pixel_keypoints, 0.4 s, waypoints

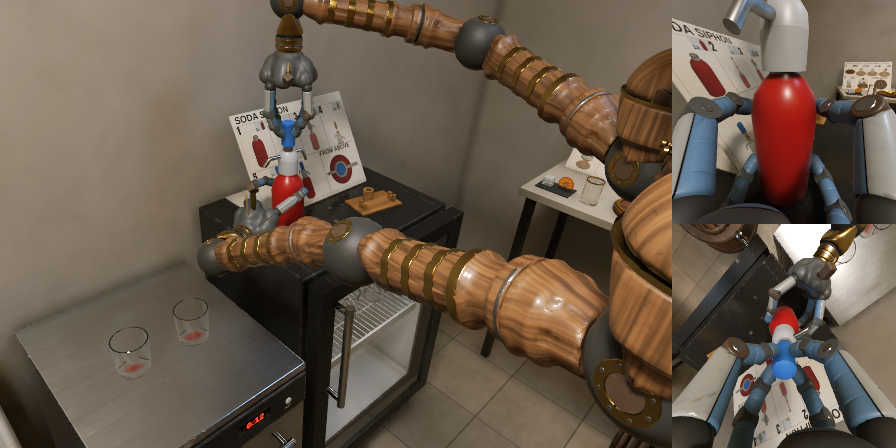R -114 -230 1187, -5 86 52, -75 -38 54, 28, tips 0 -23 179, 24 0 179, -1 25 179, -24 0 179. L -128 -51 1290, 46 -44 77, 66 -41 -63, 111, tips 0 66 178, 66 -1 179, 2 -65 179, -65 1 178. Base. Camera 724, 6 -85 -52

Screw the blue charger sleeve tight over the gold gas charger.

R452280500452360500451352501t500508496i486501493m500488494r511500494 L423500500464456505437484497t502473494i459520485m477539486r536479488 B500500500
